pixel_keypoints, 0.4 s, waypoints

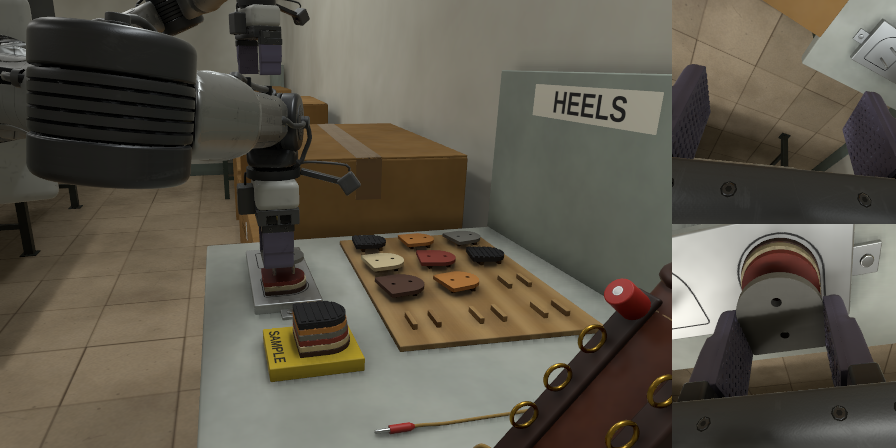R -82 36 705, 0 96 29, 22 28 -93, 50. L -143 -289 957, 0 96 30, 51 26 -82, 94. Base. Camera 1091, 0 -96 -30

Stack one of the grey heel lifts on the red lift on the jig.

R437412502438531495442554508 L420161500 B500500500
